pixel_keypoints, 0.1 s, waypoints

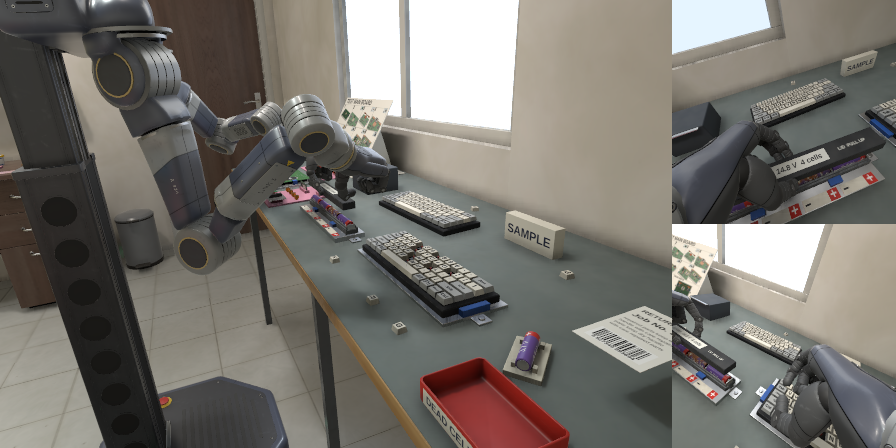R 44 -56 807, 1 69 72, 81 -43 40, 5, tips 17 32 106, 18 62 108, 6 43 74, -10 40 66, -22 39 60. L -20 -90 1077, 22 97 -7, -93 19 -31, 25, tips 15 -27 124, 24 -67 125, 7 -67 125, -10 -41 57, -21 -41 52. Base. Camera 363, -8 -94 -34

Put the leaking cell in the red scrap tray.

R524378500515460499528450501t500500500i500500500m500500499r500500500l500500500 L481375498485442500496440496t504468487i497517494m499517493r500500500l500500500 B499500500
